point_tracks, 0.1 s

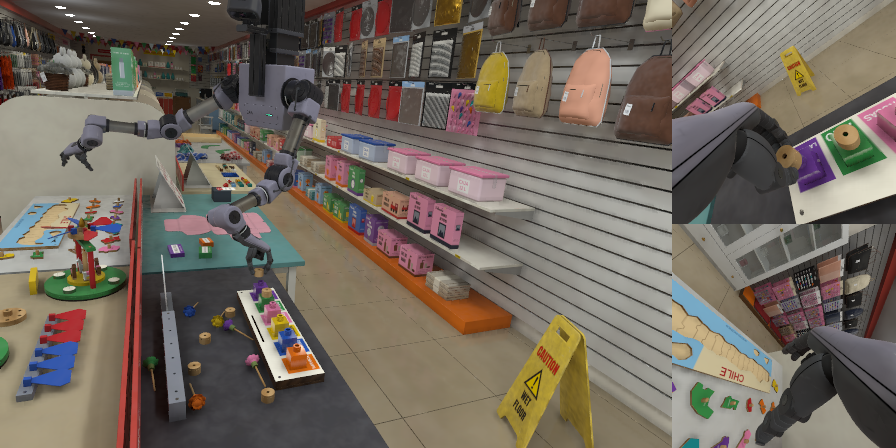R -1170 -264 2019, -20 61 77, -97 -23 -6, 96, tips 15 -12 123, 26 105 124, 5 106 125, -16 106 122, -40 102 103. L -269 162 1555, -8 96 27, -87 7 -49, 26, tips 15 -26 124, 22 -67 125, 5 -66 125, -12 -42 56, -28 -40 51. Base. Camera 745, 8 -96 -28
0: (69.7, 145.0, 1.927)
1: (89.5, 167.8, 2.022)
2: (63.7, 161.6, 2.015)
3: (0.015, -0.012, 0.123)
4: (0.026, 0.105, 0.124)
5: (0.005, 0.106, 0.125)
6: (-0.016, 0.106, 0.122)
7: (-0.040, 0.102, 0.103)
10: (258.9, 236.8, 1.522)
11: (251.5, 270.3, 1.543)
12: (264.1, 268.7, 1.566)
13: (0.015, -0.026, 0.124)
14: (0.022, -0.067, 0.125)
15: (0.005, -0.066, 0.125)
16: (-0.012, -0.042, 0.056)
17: (-0.028, -0.040, 0.051)
base: (0.000, 0.000, 0.000)

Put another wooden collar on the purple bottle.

0: (69.7, 144.9, 1.927)
1: (89.5, 167.7, 2.023)
2: (63.7, 161.5, 2.015)
10: (261.4, 238.3, 1.523)
11: (256.4, 271.7, 1.547)
12: (264.1, 270.1, 1.566)
13: (0.017, -0.039, 0.121)
14: (0.021, -0.059, 0.123)
15: (0.005, -0.061, 0.123)
17: (-0.027, -0.039, 0.051)
